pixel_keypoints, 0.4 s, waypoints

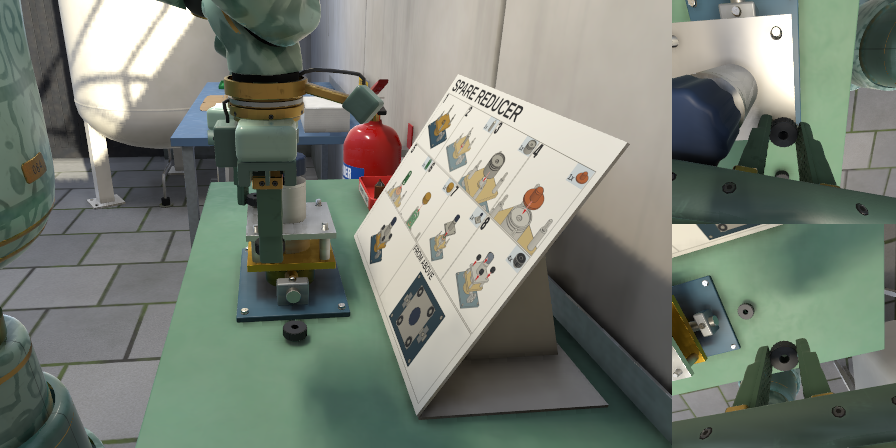R -61 16 513, -1 92 38, 9 38 -92, 26. L -110 -38 747, -2 93 37, -99 -8 15, 26. Base. Camera 1225, 2 -92 -38

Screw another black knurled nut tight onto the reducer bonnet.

R431335502435517479435530526 L417326504418453512423460499
